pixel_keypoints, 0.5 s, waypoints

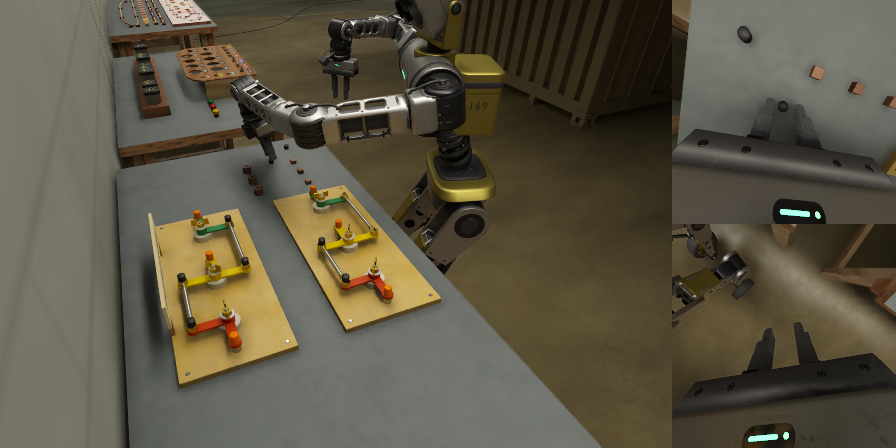R 16 -436 1544, 1 82 58, -91 -24 35, 28. L -194 -208 1347, 23 71 66, 49 50 -71, 28. Base. Camera 1496, -1 -82 -58

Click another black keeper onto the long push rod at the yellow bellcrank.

R504253500510308500497305500 L421348507438406507432396506 B500500500
